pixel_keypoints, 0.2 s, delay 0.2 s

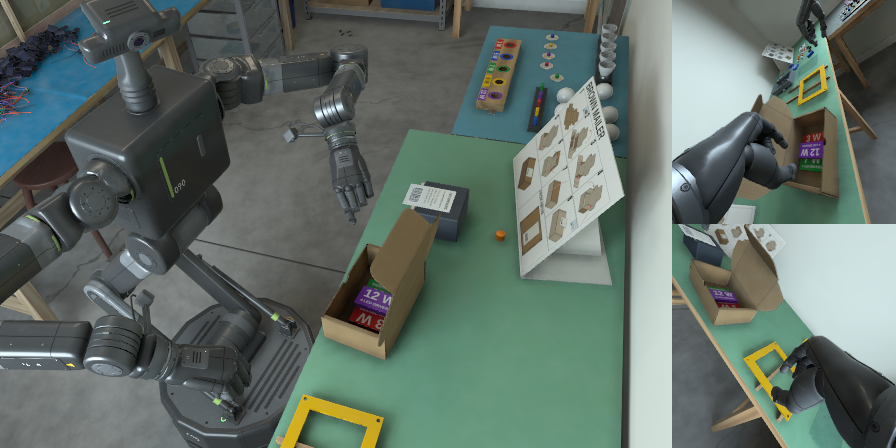R -172 272 955, 25 68 69, 96 -25 -11, 13, tips 15 27 124, 15 66 125, 6 43 73, -10 40 65, -21 39 59. L 34 -22 1195, 25 83 50, -3 -51 86, 15, tips 15 -26 124, 15 -67 126, 6 -44 74, -11 -40 66, -21 -39 60. Base. Camera 1825, -9 -70 -70

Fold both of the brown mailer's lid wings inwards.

R407677488426714508447713500t500498501i500502501m500500500r500500500l500500501 L515389504519464498524472503t500500500i500499500m500500500r500500500l500500500 B500500500
